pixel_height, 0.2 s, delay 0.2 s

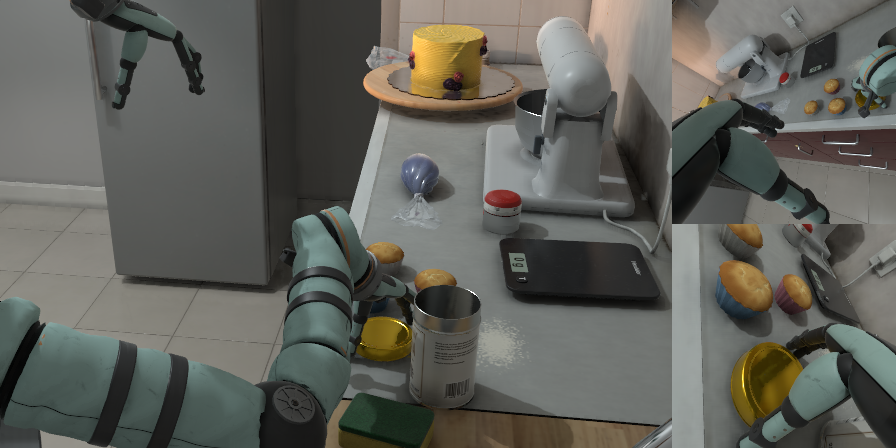R 64 623 942, 2 100 1, 79 -3 61, 81, tips 13 -15 102, 18 94 102, 3 93 103. L -204 293 947, 0 100 0, -79 0 -61, 81, tips 13 10 103, 18 -89 104, 3 -90 105. Camera 636, 0 44 90, 100 0 0

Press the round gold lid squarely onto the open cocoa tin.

R382335012500500500490t500505501i500493503m500492502 L158092343500500500500
